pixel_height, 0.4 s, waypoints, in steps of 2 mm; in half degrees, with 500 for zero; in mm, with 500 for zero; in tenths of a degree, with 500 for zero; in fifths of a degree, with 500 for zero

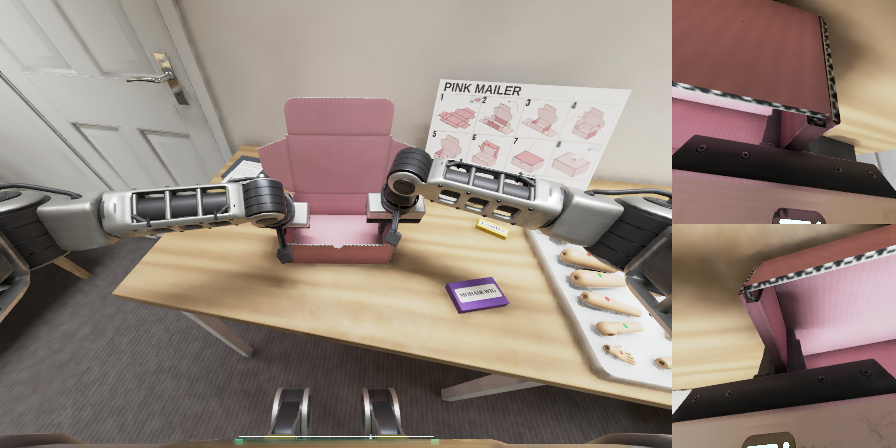R 120 420 354, 0 97 24, -100 0 2, 9. L -110 418 370, 1 85 53, -100 0 2, 10. Base. Head 0 49. Camera 1247, 0 75 66, 100 0 0

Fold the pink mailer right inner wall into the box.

R383228411519500500499 L291223414499500500499 B500500500
